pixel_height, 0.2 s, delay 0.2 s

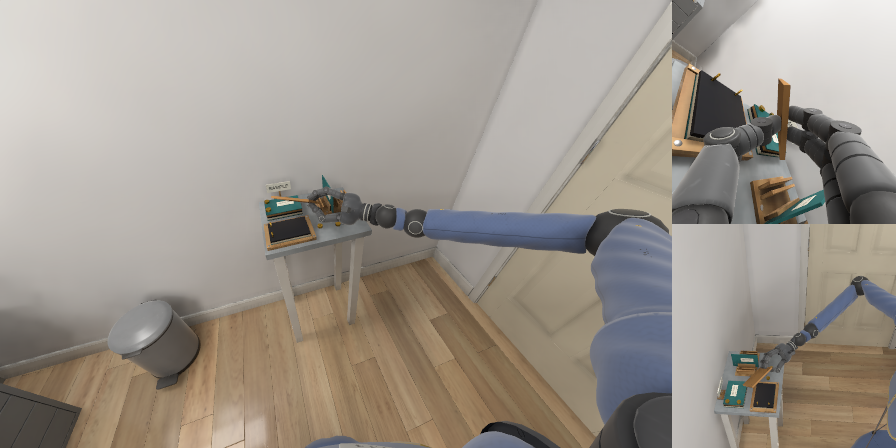R -81 463 665, -94 2 34, 20 -79 58, 2, tips 0 -13 176, 15 11 178, -15 12 178. Base. Camera 588, 0 65 76, 100 0 0

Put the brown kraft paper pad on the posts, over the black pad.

R309204117531467492498t500520490i500484492m500484493 B500500500
